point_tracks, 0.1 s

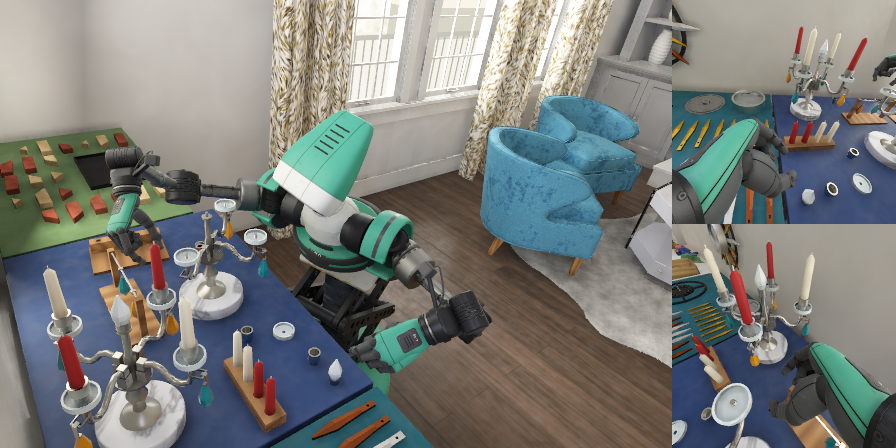R -417 64 1047, 45 81 37, -38 55 -74, 26, tips 15 18 124, 15 75 125, 6 43 74, -10 40 66, -21 39 60. L 52 241 932, -55 31 77, 71 -31 63, 14, tips 15 -26 124, 16 -68 126, 6 -43 74, -10 -40 66, -21 -39 59. Base. Camera 891, 9 -85 -52
0: (114.9, 207.3, 1.002)
1: (155.3, 245.5, 1.064)
2: (141.6, 257.7, 1.030)
3: (0.015, 0.018, 0.124)
4: (0.015, 0.075, 0.125)
5: (0.006, 0.043, 0.074)
6: (-0.010, 0.040, 0.066)
7: (-0.021, 0.039, 0.060)
10: (400.9, 336.5, 0.840)
11: (366.8, 340.0, 0.943)
12: (355.2, 348.3, 0.921)
13: (0.015, -0.026, 0.124)
14: (0.016, -0.068, 0.126)
15: (0.006, -0.043, 0.074)
16: (-0.010, -0.040, 0.066)
17: (-0.021, -0.039, 0.059)
base: (0.000, 0.000, 0.000)

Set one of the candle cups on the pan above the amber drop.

0: (97.6, 223.0, 1.005)
1: (135.1, 264.6, 1.058)
2: (116.7, 276.1, 1.025)
3: (0.015, 0.017, 0.125)
4: (0.015, 0.076, 0.125)
5: (0.006, 0.044, 0.074)
10: (400.9, 336.6, 0.840)
11: (366.8, 340.1, 0.943)
12: (355.1, 348.5, 0.921)
14: (0.015, -0.068, 0.126)
15: (0.006, -0.044, 0.074)
